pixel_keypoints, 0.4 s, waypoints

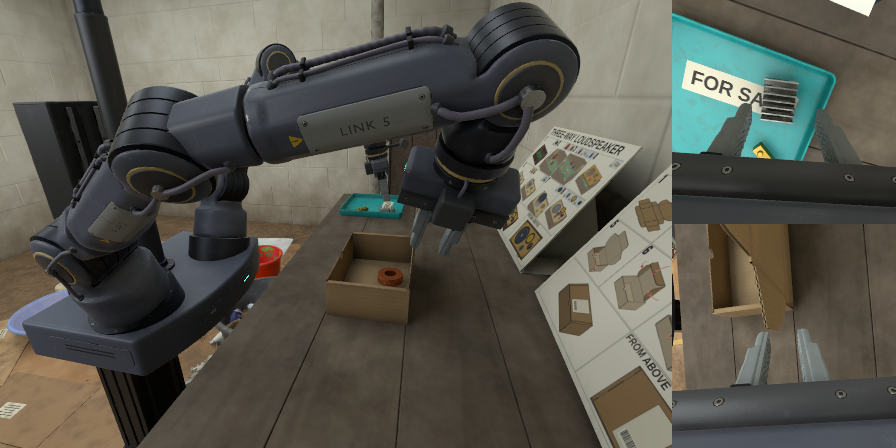R 122 21 421, -5 63 78, 95 27 -15, 26. L 157 -95 1051, 23 91 34, -3 35 -93, 61. Base. Camera 1219, -3 -93 -36

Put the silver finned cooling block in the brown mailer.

R626418500 L541402509549461509546451509 B500500500
